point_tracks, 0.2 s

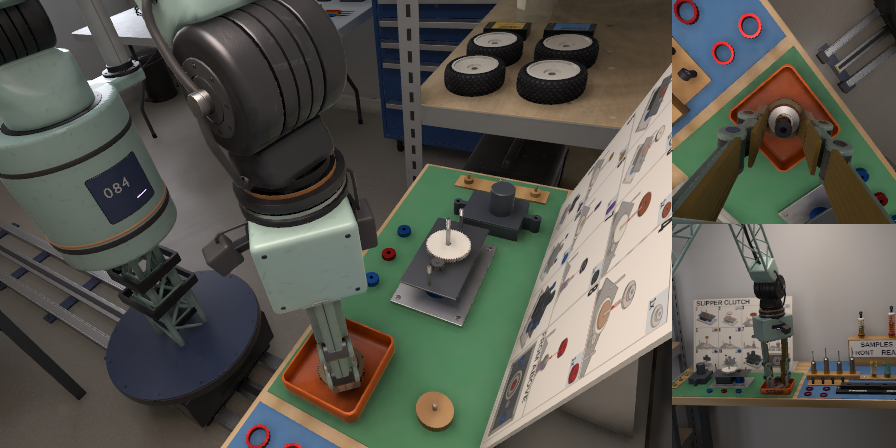R 2 153 505, 15 75 65, -19 -62 76, 42. Camera 475, -15 -75 -65
0: (319.0, 286.5, 0.428)
1: (342.7, 377.1, 0.481)
2: (332.1, 331.8, 0.529)

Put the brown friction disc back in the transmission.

0: (317.3, 278.3, 0.421)
1: (340.7, 367.7, 0.478)
2: (331.6, 328.8, 0.519)
